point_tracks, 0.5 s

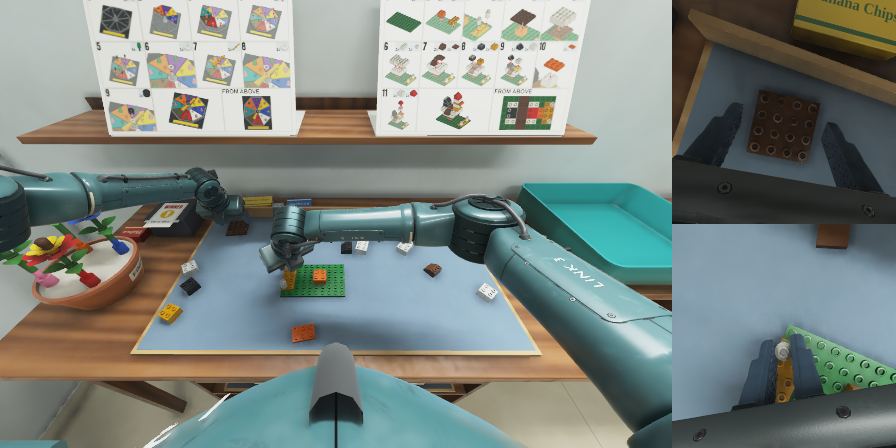R -129 100 572, -24 46 86, 81 -39 43, 14. L -322 -11 709, -5 39 92, 99 -7 8, 74. Base. Head 0 42. Camera 510, 0 -74 -67
0: (287.1, 244.8, 0.469)
1: (278.4, 265.5, 0.565)
2: (290.7, 259.1, 0.580)
10: (216.9, 201.7, 0.598)
11: (248.6, 218.7, 0.713)
12: (218.0, 220.6, 0.705)
base: (0.000, 0.000, 0.000)
head: (0.000, 0.732)

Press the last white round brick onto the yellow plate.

0: (287.7, 245.5, 0.469)
1: (281.5, 264.7, 0.568)
2: (288.6, 261.0, 0.577)
10: (216.8, 201.8, 0.598)
11: (248.5, 218.7, 0.713)
12: (218.0, 220.7, 0.705)
head: (0.002, 0.732)
